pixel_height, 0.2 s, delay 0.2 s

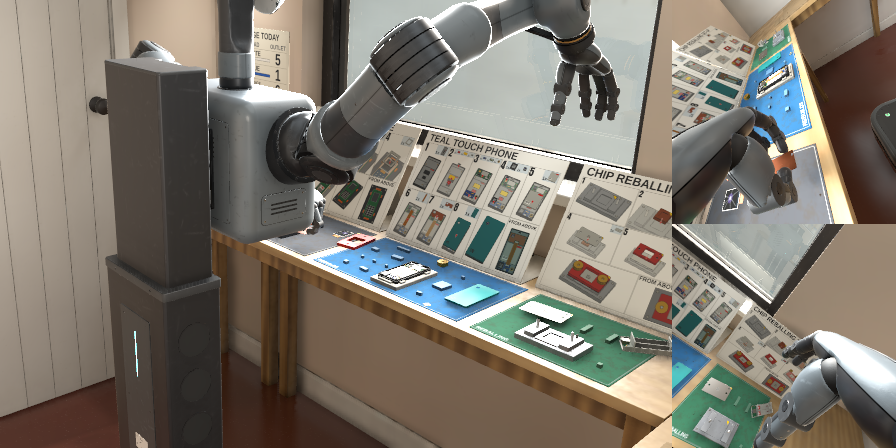R 421 230 1316, 0 100 0, 75 -1 66, 96, tips 17 -13 122, 29 106 123, 6 107 125, -18 107 121. L -58 624 1788, 0 100 1, -88 0 48, 9, tips 17 -28 107, 25 -63 109, 6 -44 66, -13 -41 58. Base. Camera 667, 1 32 95, 100 -3 0

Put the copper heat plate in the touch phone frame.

R574114437t500500500 L329232053499465499491t500498499i500504498m500500500r500500500 B500500500
